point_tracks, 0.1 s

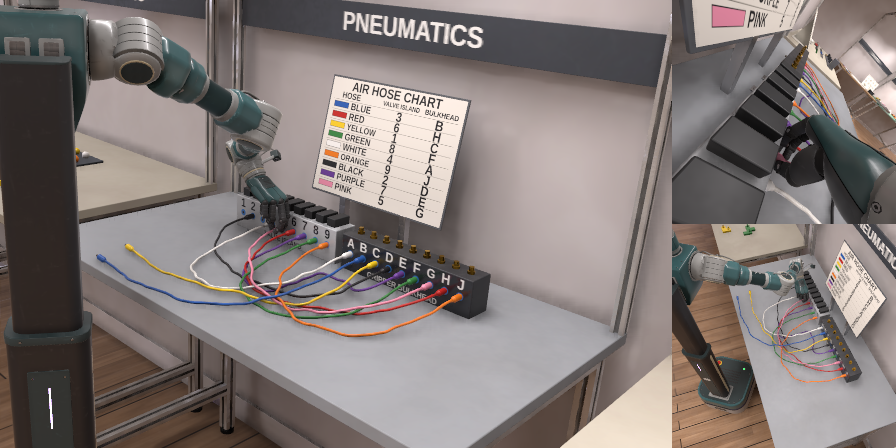R -158 10 1983, 1 97 26, 72 17 -67, 6, tips 15 36 124, 26 58 125, 6 56 125, -10 40 61, -21 39 56. Base. Camera 714, 6 -94 -32
0: (273.0, 181.6, 1.952)
1: (271.1, 225.9, 1.992)
2: (277.7, 227.6, 1.974)
3: (0.015, 0.036, 0.124)
4: (0.026, 0.058, 0.125)
5: (0.006, 0.056, 0.125)
6: (-0.010, 0.040, 0.061)
7: (-0.021, 0.039, 0.056)
base: (0.000, 0.000, 0.000)

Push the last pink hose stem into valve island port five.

0: (274.4, 180.0, 1.961)
1: (273.3, 224.3, 2.000)
2: (278.2, 225.7, 1.986)
3: (0.020, 0.074, 0.103)
4: (0.021, 0.040, 0.117)
5: (0.004, 0.037, 0.114)
6: (-0.010, 0.040, 0.059)
7: (-0.021, 0.039, 0.054)
